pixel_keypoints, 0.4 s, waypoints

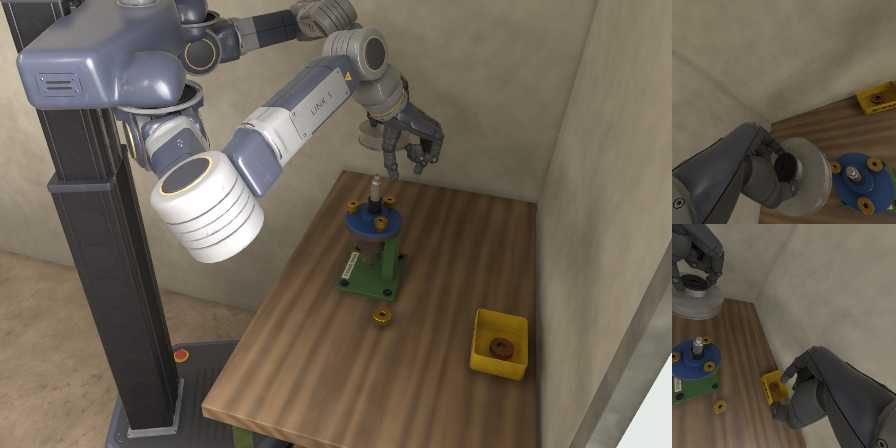R 117 -91 878, -3 81 58, 91 -22 36, 17, tips 14 24 125, 15 70 126, 7 43 74, -10 41 66, -22 40 60. L 106 -218 1111, -2 81 58, -99 5 -11, 20, tips 15 -22 124, 14 -70 125, 7 -45 63, -10 -43 56, -22 -42 51. Base. Camera 821, 2 -81 -58

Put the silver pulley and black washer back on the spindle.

R577316499560420500577415498t500500499i501500500m500500500r500500500l500500500 L547304454536390457548389456t501472491i505528490m500500501r500500500l500500500 B500500500
